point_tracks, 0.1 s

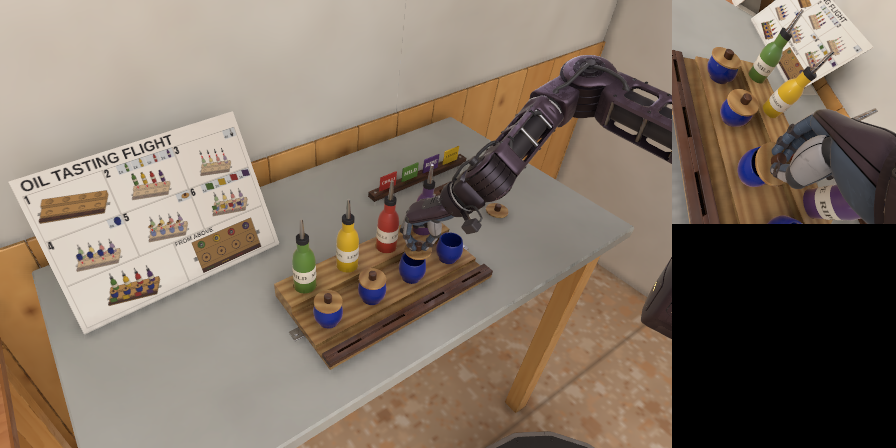R 160 40 950, 1 75 66, -93 -24 29, 7, tips 11 30 104, 20 48 105, 5 50 105, -9 36 47, -18 35 43. Base. Camera 766, 0 -75 -66
0: (425.3, 194.7, 0.870)
1: (425.2, 245.6, 0.946)
2: (411.6, 242.1, 0.953)
3: (0.011, 0.030, 0.104)
4: (0.020, 0.048, 0.105)
5: (0.005, 0.050, 0.105)
6: (-0.009, 0.036, 0.047)
7: (-0.018, 0.035, 0.043)
base: (0.000, 0.000, 0.000)

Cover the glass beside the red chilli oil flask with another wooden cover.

0: (421.3, 199.9, 0.877)
1: (419.2, 249.6, 0.954)
2: (409.2, 246.8, 0.960)
3: (0.014, 0.043, 0.100)
4: (0.018, 0.042, 0.103)
5: (0.005, 0.043, 0.102)
